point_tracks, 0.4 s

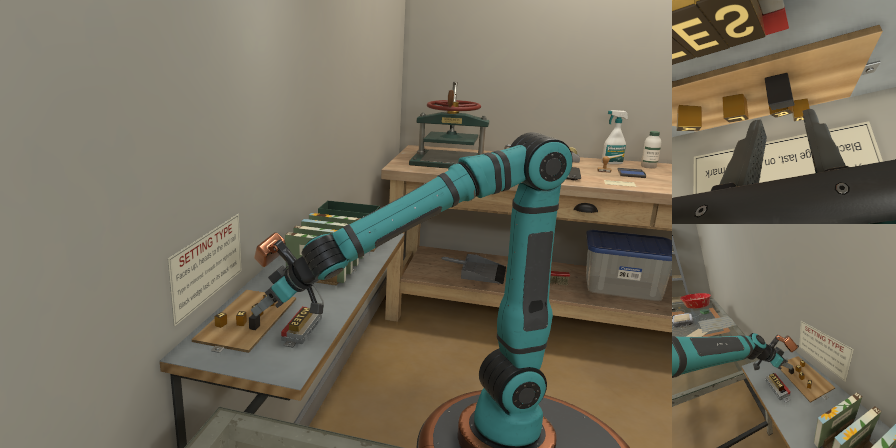R -179 197 1460, -69 55 47, -35 31 -88, 37. Base. Camera 738, 1 -94 -33
0: (293.5, 279.5, 1.404)
1: (266.0, 300.1, 1.485)
2: (255.2, 310.1, 1.435)
base: (0.000, 0.000, 0.000)

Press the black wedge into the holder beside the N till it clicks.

0: (290.3, 283.3, 1.412)
1: (263.1, 303.9, 1.492)
2: (252.2, 313.7, 1.442)
